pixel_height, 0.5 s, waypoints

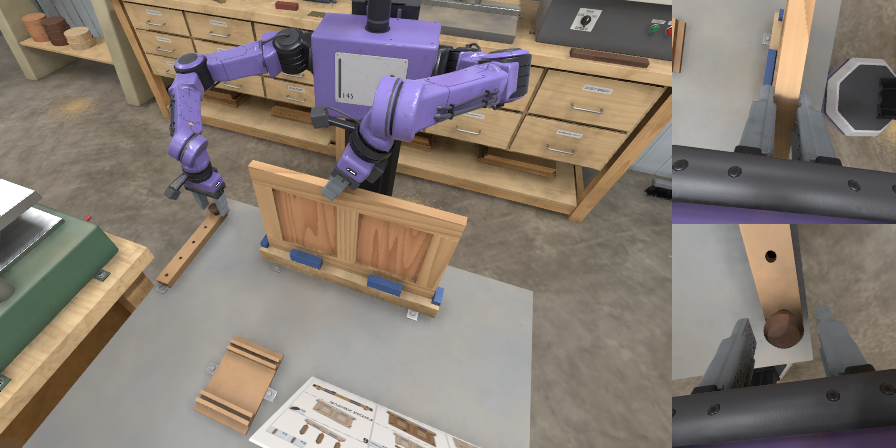R -350 702 636, 0 100 0, -93 0 36, 56. L -8 442 449, -44 88 17, 36 0 93, 20. Base. Camera 752, 0 78 63, 100 1 0

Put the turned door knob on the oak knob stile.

R213206050500500500454 L332187309500501499481 B500500500
